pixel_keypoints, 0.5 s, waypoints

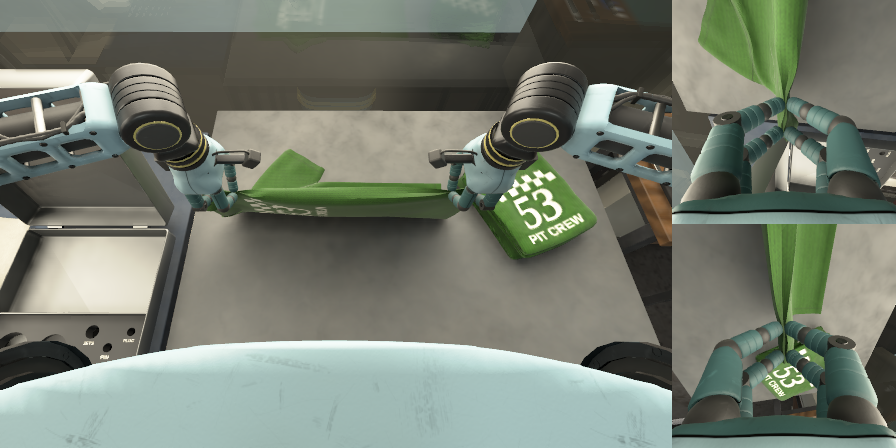R 219 -57 550, 0 29 96, 0 -96 29, 1, tips 18 -8 129, 19 8 129, -19 9 129, -19 -8 129. L -195 -56 549, 0 29 96, 1 96 -29, 0, tips 19 10 128, 19 -7 128, -19 -8 129, -19 8 128. Base. Head 0 64. Camera 658, 0 -43 -90

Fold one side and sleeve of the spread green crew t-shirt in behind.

R651474549622514541620502538t500525483i500463470m500462469r500537469 L363476549390516541390504538t500474484i500535472m500537470r500465471 B500500500
